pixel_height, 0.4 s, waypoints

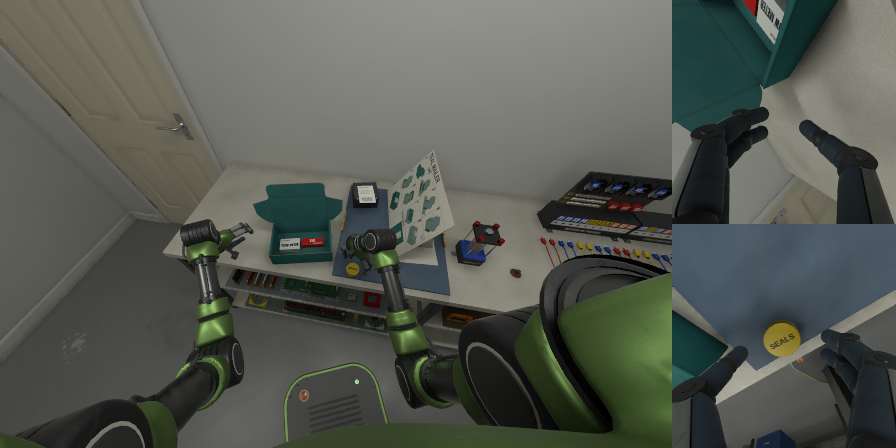R 75 773 412, 0 100 0, 77 0 -64, 80, tips 0 -49 145, 12 48 147, -12 48 147. L -354 713 503, 35 63 69, -62 71 -33, 33, tips 0 26 146, 12 -25 147, -12 -25 146. Base. Head -12 52. Camera 843, 0 79 62, 100 0 0

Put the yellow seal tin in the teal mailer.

R353264056500500500489t500505500i500495500m500495500 L244234130500500500501t500500500i500500500m500500500 B500500500 E501500
